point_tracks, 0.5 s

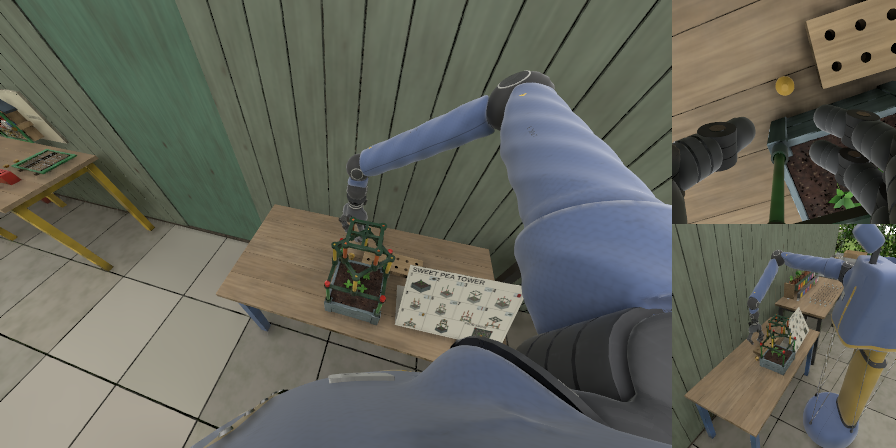R 80 41 1034, 0 65 76, 77 48 -41, 44, tips 0 -34 176, 15 32 178, -15 32 178. Base. Camera 1035, 0 -65 -76
0: (353.8, 214.4, 0.942)
1: (346.8, 228.5, 1.047)
2: (357.9, 235.5, 1.020)
3: (0.000, -0.034, 0.176)
4: (0.015, 0.032, 0.178)
5: (-0.015, 0.032, 0.178)
base: (0.000, 0.000, 0.000)

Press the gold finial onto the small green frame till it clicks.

0: (352.7, 229.5, 1.016)
1: (346.1, 241.2, 1.122)
2: (356.5, 248.0, 1.096)
